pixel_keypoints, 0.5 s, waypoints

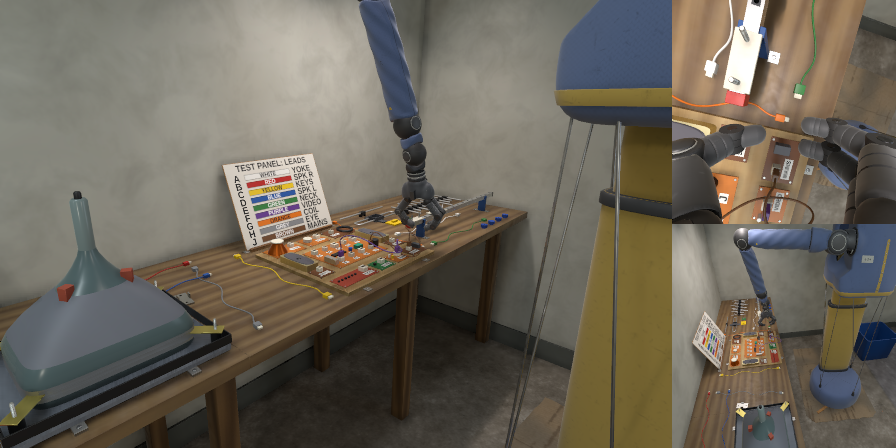R 294 11 1464, 16 90 40, 84 9 -53, 39, tips 0 -33 159, 15 29 160, -15 29 160. Base. Camera 1232, 0 -96 -29

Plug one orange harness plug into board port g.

R581469509577514507590517511t500501500i500498499m500499500 B500500500
